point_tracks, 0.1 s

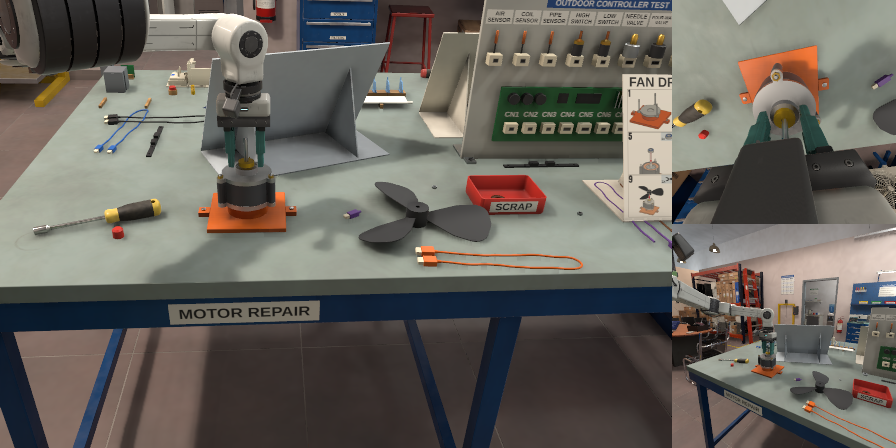R -172 -125 1142, -3 86 50, 99 -2 10, 44. Base. Camera 1479, 4 -86 -51
0: (242.4, 97.0, 1.081)
1: (228.3, 158.0, 1.139)
2: (261.9, 157.8, 1.145)
base: (0.000, 0.000, 0.000)

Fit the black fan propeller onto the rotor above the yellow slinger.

0: (242.3, 93.7, 1.078)
1: (228.1, 155.0, 1.136)
2: (261.8, 154.8, 1.142)
